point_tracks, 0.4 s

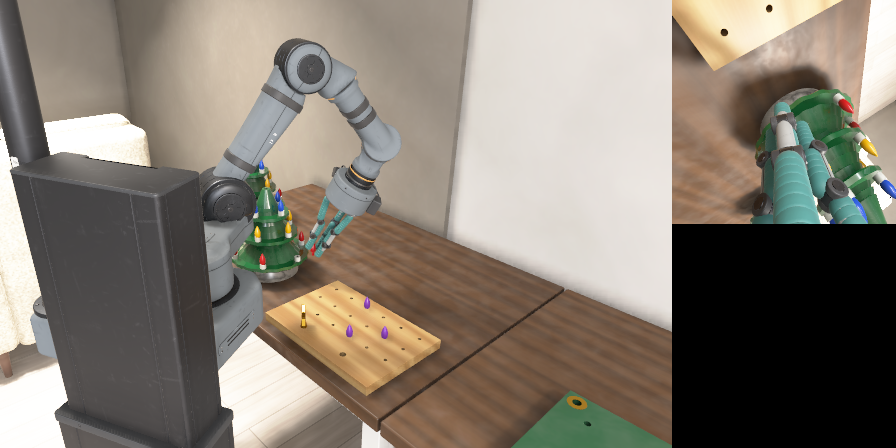R -45 53 1241, -47 74 48, -44 27 -86, 18. Base. Camera 664, 1 -91 -41
0: (339.8, 207.1, 1.184)
1: (319.4, 243.3, 1.258)
2: (311.8, 248.3, 1.225)
base: (0.000, 0.000, 0.000)

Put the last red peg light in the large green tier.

0: (326.9, 215.2, 1.193)
1: (304.3, 241.3, 1.281)
2: (298.3, 248.9, 1.254)
